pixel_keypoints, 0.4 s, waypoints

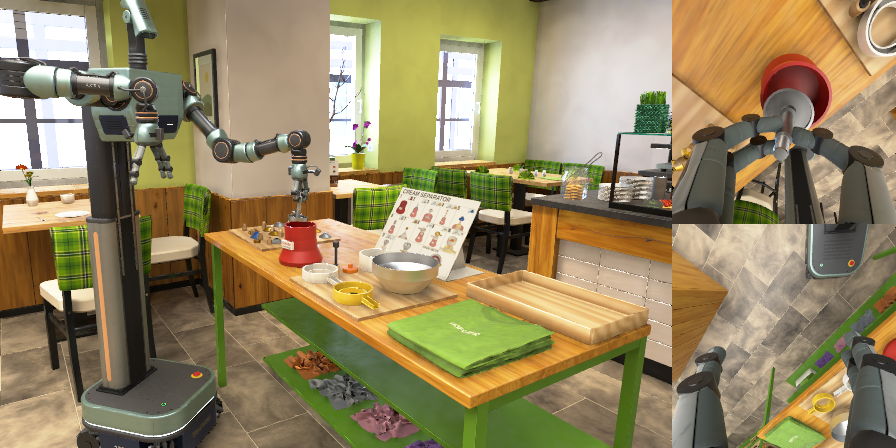R -519 -134 1443, -1 98 21, 29 -20 94, 126, tips 0 -75 146, 12 74 147, -12 74 147. L -139 -84 1956, -1 98 21, -29 20 -94, 3, tips 0 15 130, 12 -9 132, -12 -2 129. Base. Camera 562, 0 -98 -21

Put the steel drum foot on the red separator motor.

R313363501299432501331423501 L463421489463469492464468487t500491495i500514490m500501500 B500500500
